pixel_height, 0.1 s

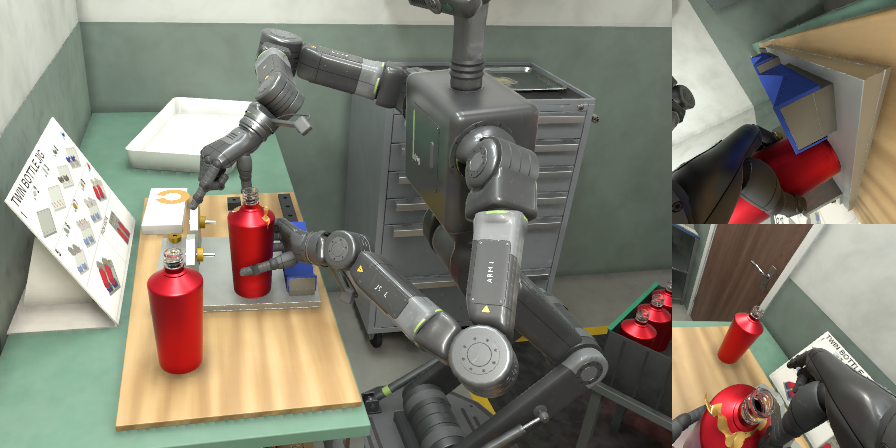R -184 544 1113, -15 98 -13, -74 -20 -65, 73, tips 15 -13 123, 15 106 124, 6 44 74, -10 40 66, -21 39 60. L -137 664 1116, -95 30 -8, 7 -3 -100, 70, tips 17 -3 125, 21 -90 128, 5 -86 126, -13 -90 121, -28 -102 104. Base. Camera 762, 2 46 89, 100 -5 0

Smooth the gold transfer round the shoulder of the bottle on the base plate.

R221201217500500500499t501500500i500500500m500500500r500500500l500500500 L247258098501500500486t498450491i499523501m501521495r500500500l500502501 B500500500
